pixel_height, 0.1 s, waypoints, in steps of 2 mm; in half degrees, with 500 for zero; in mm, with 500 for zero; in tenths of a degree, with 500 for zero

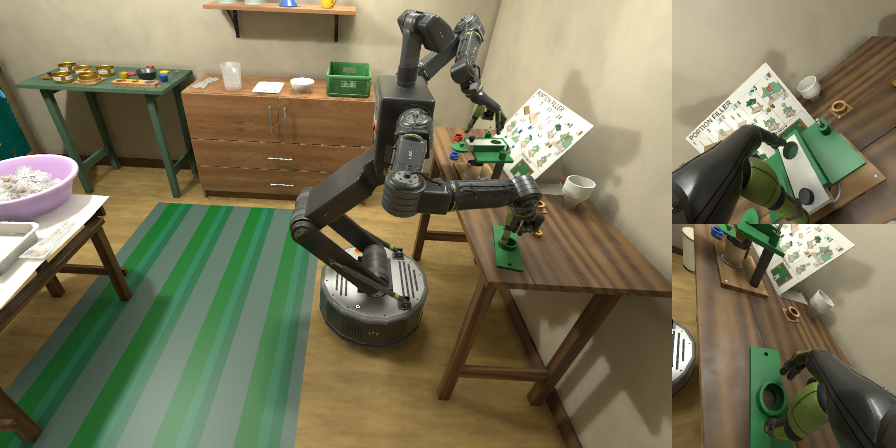R 528 629 815, 0 100 1, 75 0 66, 64, tips 15 7 125, 23 86 125, 7 87 125, -10 40 66, -21 39 60. L 539 474 1222, 6 100 1, -100 5 8, 94, tips 15 9 124, 23 -98 127, 6 -102 125, -10 -40 65, -22 -39 59. Base. Camera 1476, 2 60 80, 100 -3 0

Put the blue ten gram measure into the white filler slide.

R510234424t500500500i501500500m500499500r500500499l500500499 L480121510501531501480t500488501i500505499m500512500r500500499l501500500 B500500500
